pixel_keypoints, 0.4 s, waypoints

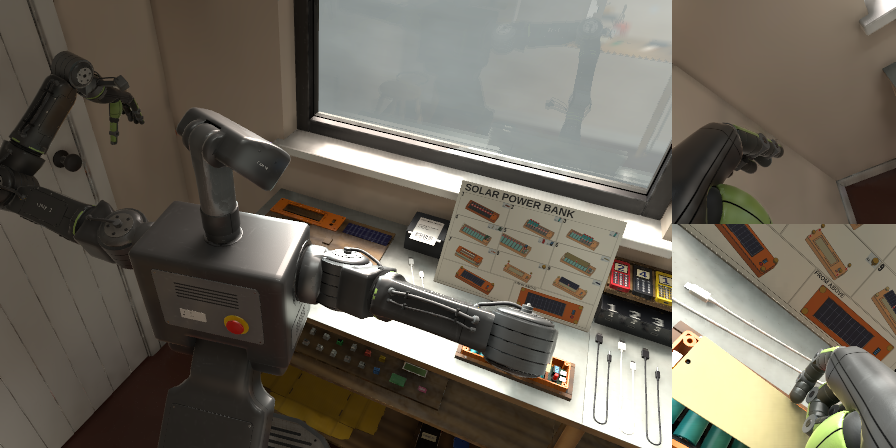R 428 308 1194, -1 79 62, 45 -55 71, 28, tips 17 17 107, 16 77 108, 6 44 68, -10 42 60, -21 40 54. L -544 -245 1279, -3 79 62, -24 59 -77, 96, tips 15 12 123, 21 -106 124, 4 -106 125, -13 -107 122, -28 -104 102. Base. Camera 1006, 3 -79 -62

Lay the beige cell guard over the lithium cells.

R682643509670700511673685503t501504499i501496499m500500500r500500500l500500500 L280292500
